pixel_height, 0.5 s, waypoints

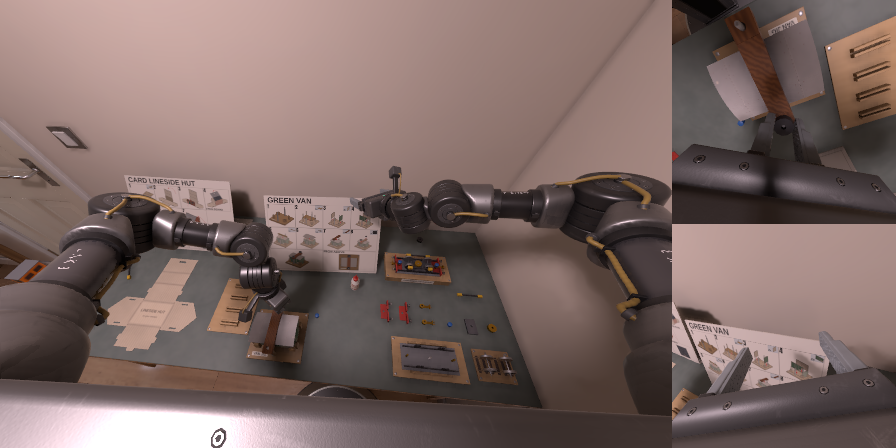R 100 477 513, -33 50 80, 92 0 38, 94. L -181 691 256, 0 100 0, -77 0 64, 25. Base. Camera 806, 0 76 65, 100 0 0

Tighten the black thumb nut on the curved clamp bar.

R367196329 L276304115501634500475 B500500500
